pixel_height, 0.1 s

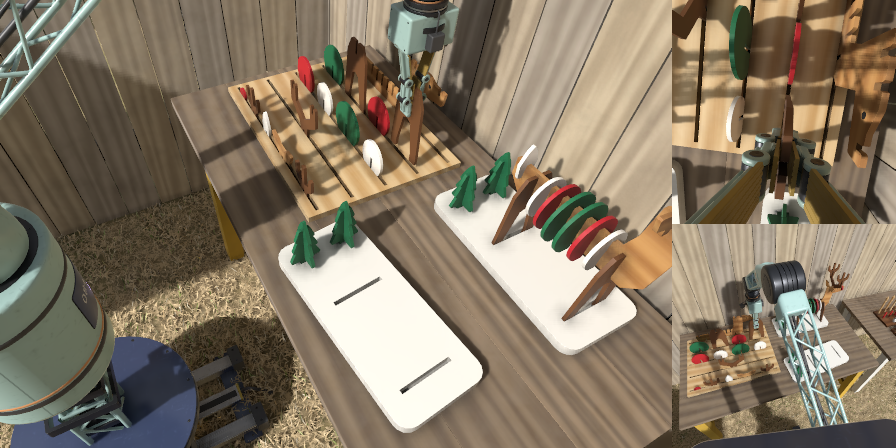R 186 696 971, 0 100 0, 89 0 45, 7. Base. Camera 875, 1 76 65, 100 -1 0

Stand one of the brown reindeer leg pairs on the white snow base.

R409102184500500500493
